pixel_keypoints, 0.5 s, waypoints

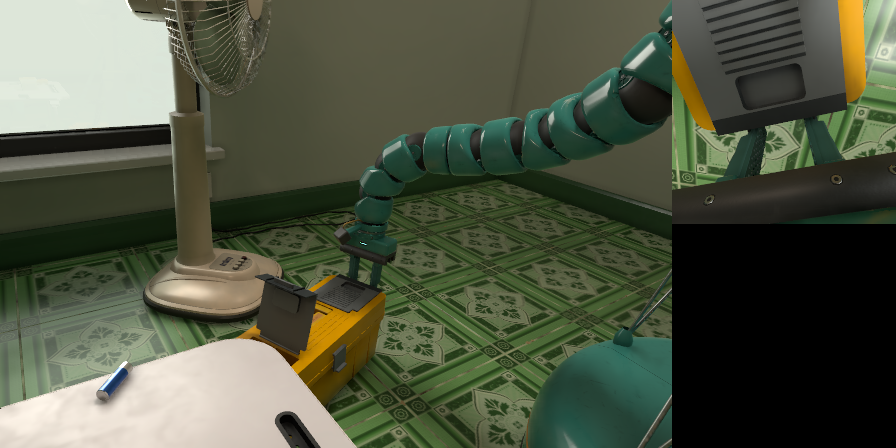R 58 135 1043, -10 94 32, -83 -26 49, 40. Camera 663, 5 -92 -39

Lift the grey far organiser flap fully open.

R535488485537573486516562484
